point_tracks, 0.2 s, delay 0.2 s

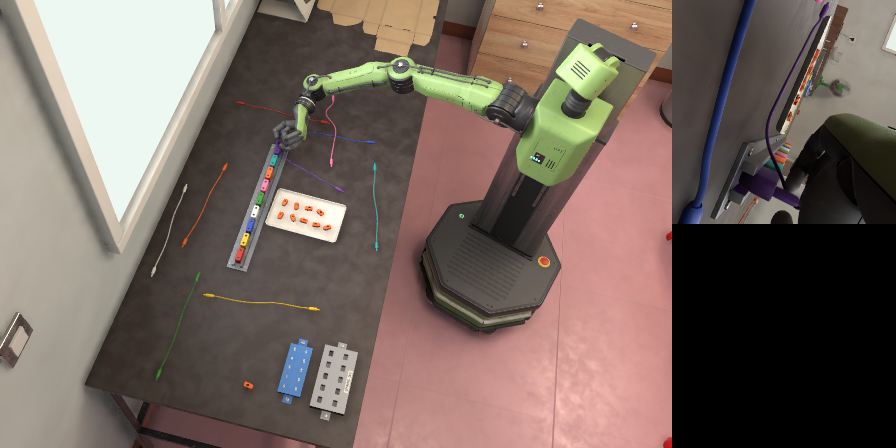R -190 -258 2068, -88 47 -4, 44 79 -43, 10, tips 17 29 106, 18 65 108, 6 43 74, -10 40 66. Base. Camera 1669, 7 -53 -84
0: (308.4, 123.8, 2.073)
1: (273.0, 138.0, 2.075)
2: (276.7, 144.9, 2.062)
3: (0.017, 0.029, 0.106)
4: (0.018, 0.065, 0.108)
5: (0.006, 0.043, 0.074)
6: (-0.010, 0.040, 0.066)
base: (0.000, 0.000, 0.000)

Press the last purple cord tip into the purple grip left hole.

0: (313.0, 114.5, 2.068)
1: (279.1, 132.2, 2.063)
2: (284.1, 138.8, 2.051)
3: (0.017, 0.030, 0.106)
4: (0.017, 0.065, 0.107)
5: (0.006, 0.044, 0.074)
